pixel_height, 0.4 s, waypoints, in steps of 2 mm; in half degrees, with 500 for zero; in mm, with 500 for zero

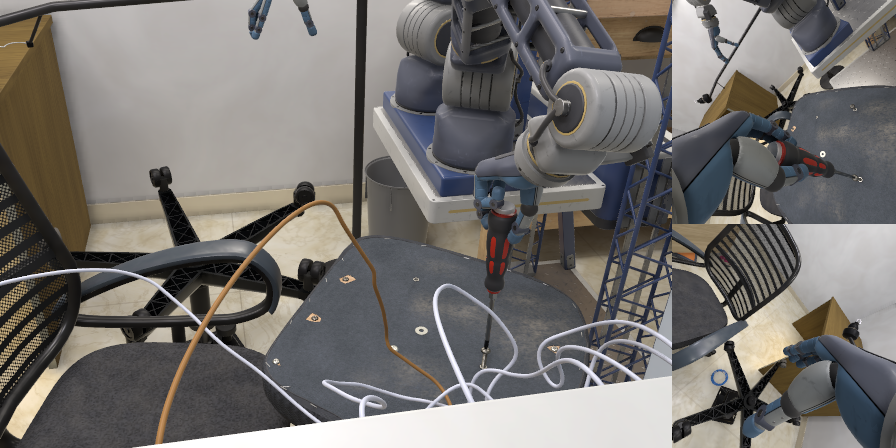R -89 337 1220, 0 100 0, -98 0 -18, 81, tips 13 -10 103, 18 89 104, 3 90 105, -11 90 102. L 195 413 691, -3 100 4, 47 5 -88, 21, tips 13 -20 104, 20 -53 105, 5 -55 105, -8 -36 47. Camera 1289, 0 51 86, 100 -1 0

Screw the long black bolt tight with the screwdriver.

R283031476500500500500 L501223438499414500485t500478494i499507498m500514493r500500500
